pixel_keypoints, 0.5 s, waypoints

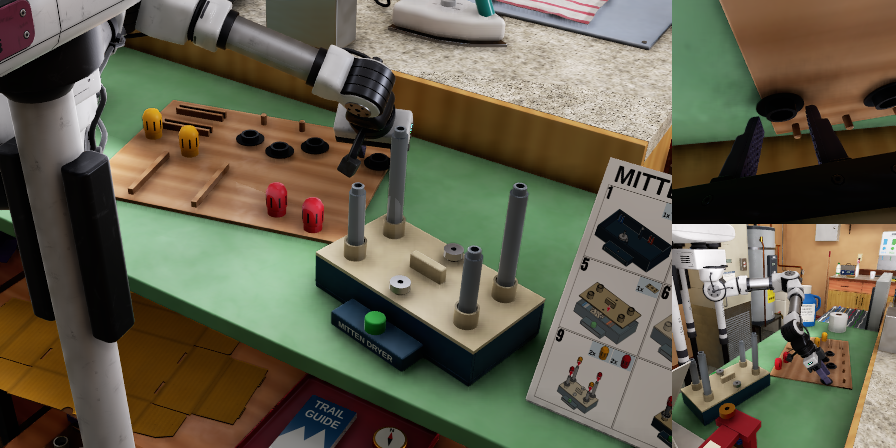R 68 -115 1483, 12 32 94, -98 -14 17, 44. Base. Camera 768, 2 -83 -56

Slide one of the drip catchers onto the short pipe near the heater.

R535347502549396504535393499 B499500500
